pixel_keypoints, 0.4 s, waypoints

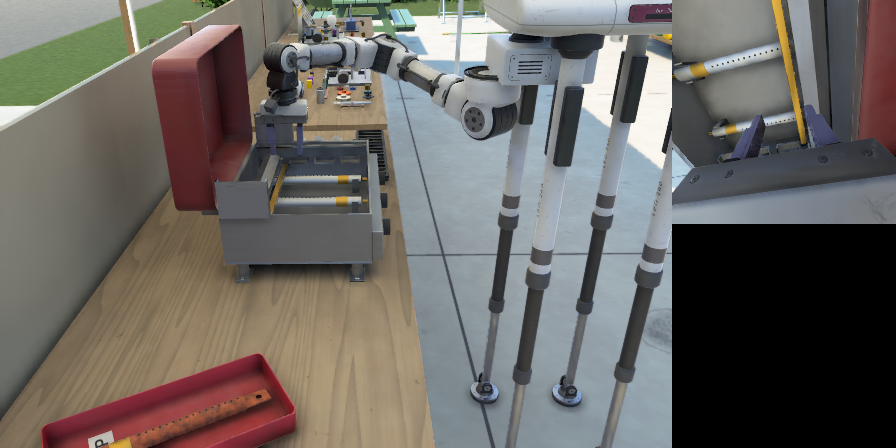R -124 -186 1435, 2 89 45, -100 0 4, 56. Base. Camera 674, -3 -89 -45

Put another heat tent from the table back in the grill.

R483281567499349565471349565 B500500500
